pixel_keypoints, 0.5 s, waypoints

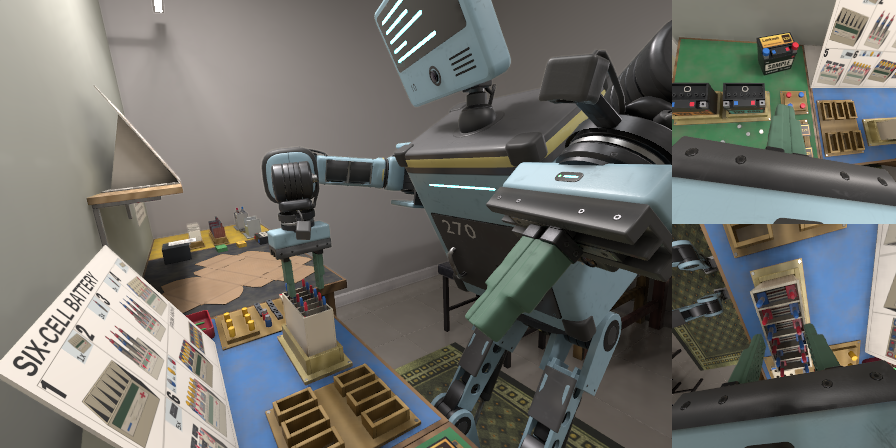R -60 123 642, 10 97 22, -89 18 -42, 49. L 109 66 227, -63 78 2, -21 -20 96, 0. Base. Camera 408, -10 -97 -22

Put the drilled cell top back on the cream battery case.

R451480738474544729440557729 L761439500641625509664650491 B500500500
